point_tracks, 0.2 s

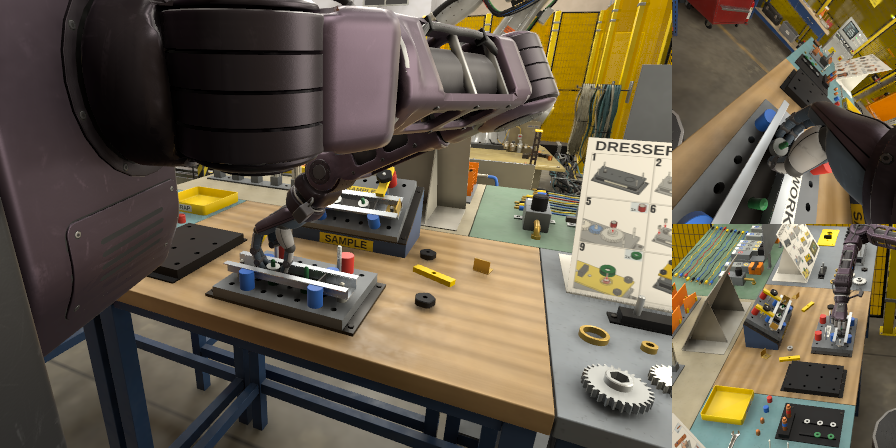R -106 72 695, -4 94 35, -91 -17 37, 25, tips 12 20 104, 20 58 105, 4 56 104, -9 36 47, -18 36 43. Base. Camera 366, 2 -94 -34
0: (271.5, 197.6, 0.653)
1: (284.0, 267.7, 0.687)
2: (261.6, 262.2, 0.703)
3: (0.012, 0.020, 0.104)
4: (0.020, 0.058, 0.105)
5: (0.004, 0.056, 0.104)
6: (-0.009, 0.036, 0.047)
7: (-0.018, 0.036, 0.043)
base: (0.000, 0.000, 0.000)

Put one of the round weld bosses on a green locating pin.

0: (271.1, 198.5, 0.654)
1: (284.4, 268.6, 0.687)
2: (260.8, 262.9, 0.704)
5: (0.004, 0.061, 0.105)
6: (-0.009, 0.037, 0.047)
